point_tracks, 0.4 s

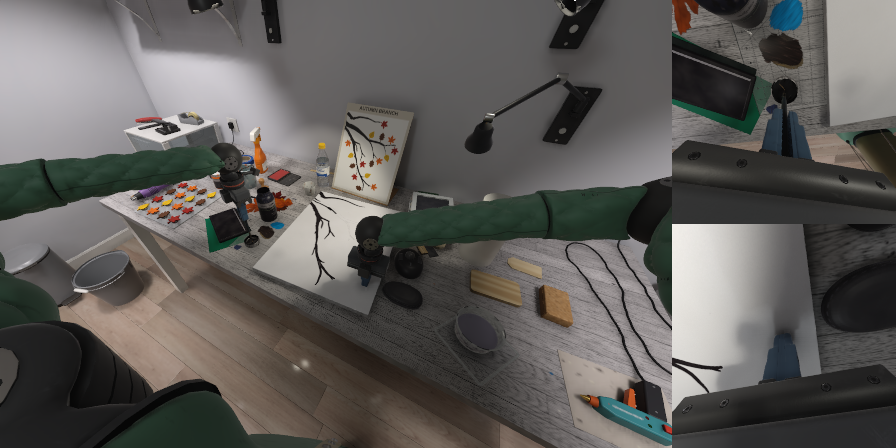R 92 180 730, 0 75 66, 91 27 -31, 0. L -317 -29 808, -1 76 65, 66 49 -57, 7. Base. Head 21 41. Camera 1405, 0 -75 -66
0: (368.2, 255.2, 0.651)
1: (361.4, 279.6, 0.733)
2: (367.5, 281.8, 0.727)
10: (233.4, 184.4, 0.730)
11: (244.6, 216.5, 0.800)
12: (241.2, 212.8, 0.815)
base: (0.000, 0.000, 0.000)
head: (0.363, 0.710)

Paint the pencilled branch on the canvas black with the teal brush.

0: (368.1, 255.9, 0.654)
1: (361.4, 280.1, 0.736)
2: (367.6, 282.4, 0.730)
10: (233.8, 185.9, 0.734)
11: (244.5, 217.1, 0.806)
12: (242.0, 214.4, 0.817)
